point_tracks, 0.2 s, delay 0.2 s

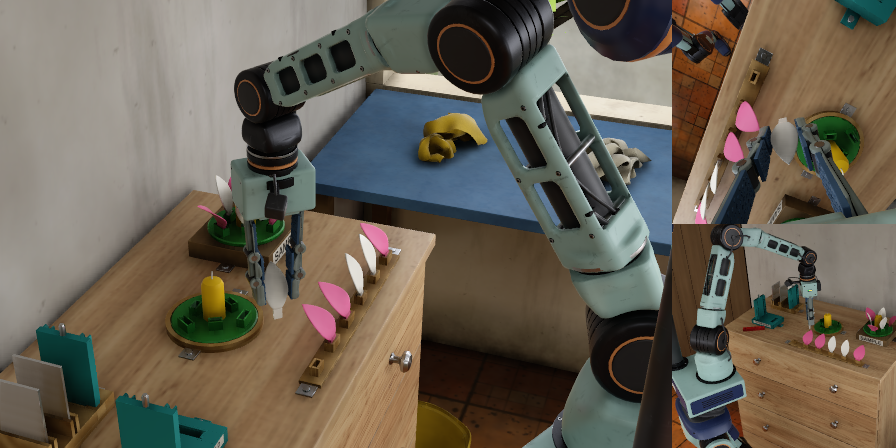R -81 81 1365, -1 86 51, -93 17 -31, 33. Base. Camera 853, 0 -87 -50
0: (272.7, 205.6, 1.304)
1: (293.5, 279.6, 1.373)
2: (255.6, 287.3, 1.357)
base: (0.000, 0.000, 0.000)

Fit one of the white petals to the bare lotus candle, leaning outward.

0: (250.3, 193.3, 1.332)
1: (273.1, 272.4, 1.389)
2: (236.5, 266.8, 1.401)
